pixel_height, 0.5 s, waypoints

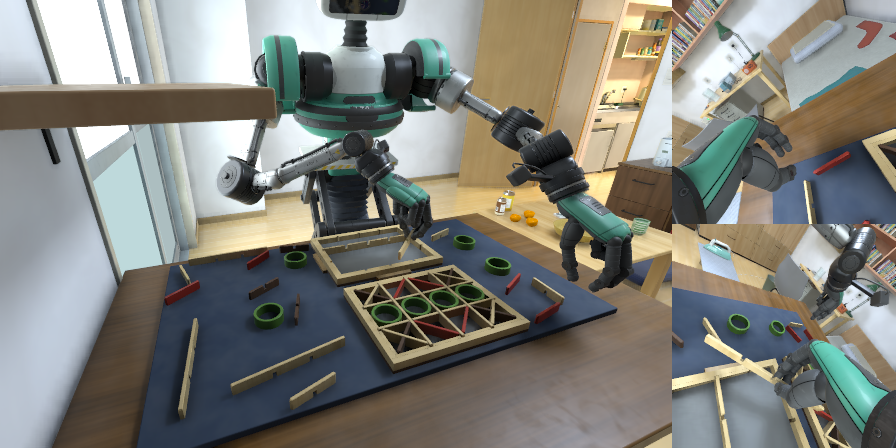R 161 304 650, 8 100 -3, 90 -9 -43, 0, tips 15 40 124, 23 55 125, 7 55 125, -10 42 56, -22 42 51. L 408 301 462, 4 100 -8, -51 8 86, 19, tips 15 -30 124, 23 -63 125, 6 -64 125, -10 -40 66, -21 -39 59. Base. Camera 384, 0 40 92, 100 1 0

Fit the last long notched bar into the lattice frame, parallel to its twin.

R384233080500560500500t502518493i498491496m499493496r500500500l500500500 L585277083500500500501t500500500i501499500m500500500r500500500l500500500
